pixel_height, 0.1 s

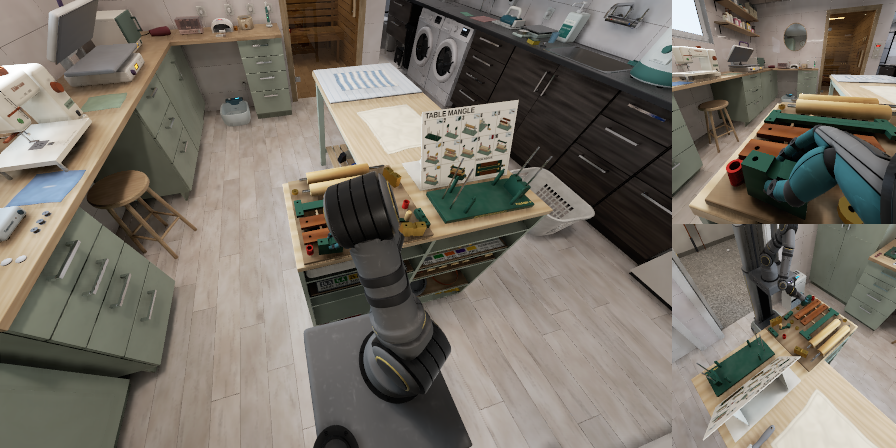R -16 624 415, -70 71 -10, -14 0 99, 19, tips 13 22 104, 18 53 105, 4 53 106. Base. Head -13 52. Camera 684, 0 79 62, 100 0 0

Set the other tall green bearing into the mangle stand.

R333235085500502500485t502521493i499486495m500492497 B500500500 E500500
